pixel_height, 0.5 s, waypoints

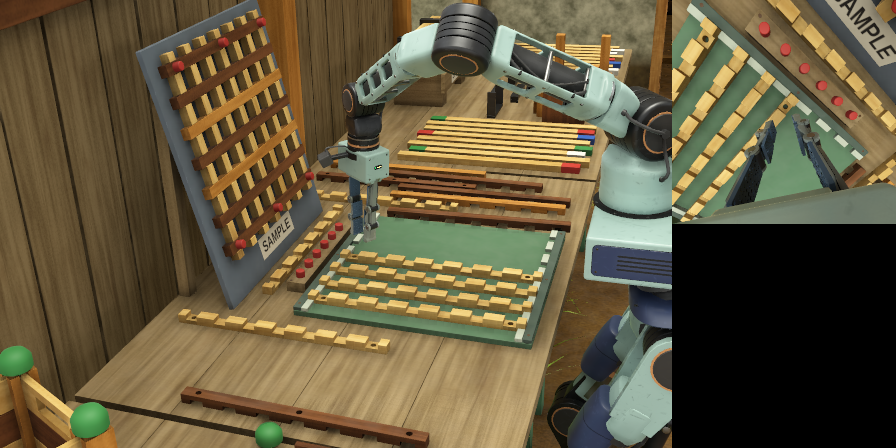R 13 787 1671, -4 100 4, -58 -6 81, 31. Base. Camera 873, -2 42 91, 100 6 0

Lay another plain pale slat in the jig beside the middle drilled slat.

R300226068504433503500 B500500500
